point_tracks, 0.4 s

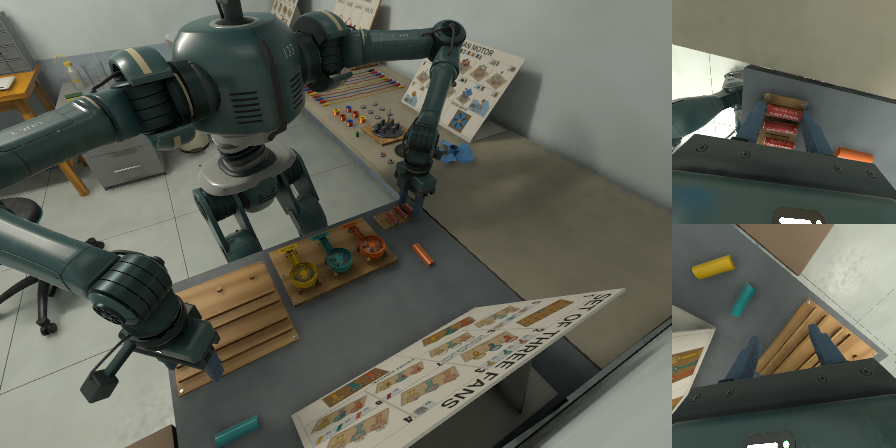R -221 222 495, 2 72 69, -97 -15 19, 67. L 204 -49 886, 1 72 69, 46 61 -64, 49. Base. Camera 592, -2 -72 -69
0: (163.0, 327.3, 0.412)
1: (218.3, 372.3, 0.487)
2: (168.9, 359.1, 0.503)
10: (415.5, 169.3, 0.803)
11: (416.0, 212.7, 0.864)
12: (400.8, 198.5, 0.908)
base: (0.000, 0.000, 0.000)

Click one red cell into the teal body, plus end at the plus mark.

0: (163.0, 327.2, 0.412)
1: (218.3, 372.2, 0.487)
2: (168.9, 359.0, 0.503)
10: (404.4, 164.2, 0.769)
11: (404.5, 208.7, 0.833)
12: (391.6, 196.2, 0.871)
